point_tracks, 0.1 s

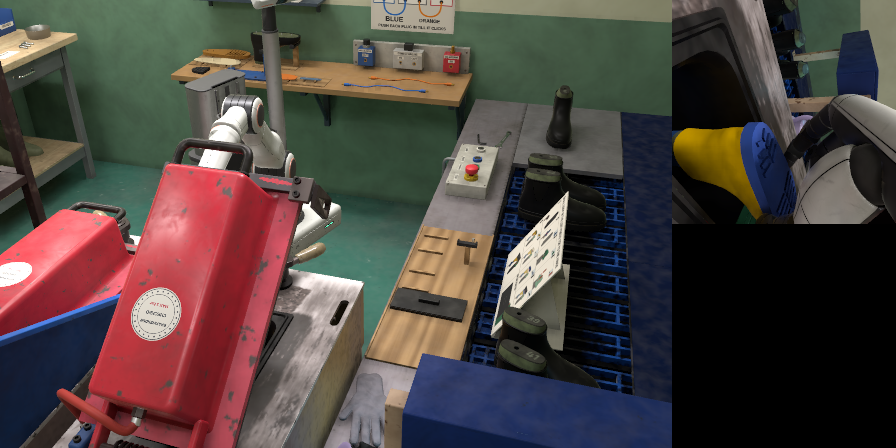R -240 258 1462, -17 97 -16, 95 13 -27, 40, tips 21 25 177, 21 109 178, 9 64 89, -14 61 79, -31 60 72. Base. Camera 1947, -3 -85 -52
0: (234.4, 287.7, 1.481)
1: (210.9, 340.3, 1.470)
2: (236.0, 345.1, 1.454)
3: (0.021, 0.025, 0.177)
4: (0.021, 0.109, 0.178)
5: (0.009, 0.064, 0.089)
6: (-0.014, 0.061, 0.079)
7: (-0.031, 0.060, 0.072)
base: (0.000, 0.000, 0.000)

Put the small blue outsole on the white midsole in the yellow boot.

0: (234.5, 288.3, 1.482)
1: (214.1, 341.4, 1.469)
2: (233.0, 345.1, 1.457)
3: (0.022, 0.032, 0.176)
4: (0.022, 0.102, 0.177)
6: (-0.014, 0.062, 0.079)
7: (-0.030, 0.059, 0.073)
